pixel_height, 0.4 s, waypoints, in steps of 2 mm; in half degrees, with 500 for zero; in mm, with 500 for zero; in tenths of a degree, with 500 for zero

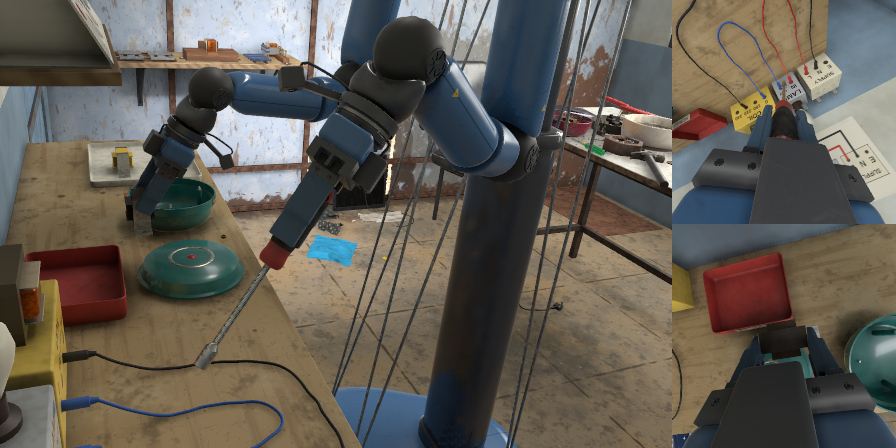R -301 417 965, -49 85 -19, -35 1 94, 60. L -26 267 561, -49 79 -36, -11 -47 -88, 33. Base. Camera 1350, 3 41 91, 100 -8 0

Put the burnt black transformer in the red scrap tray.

R090226459500497500490 L290232541500500500467 B501501500
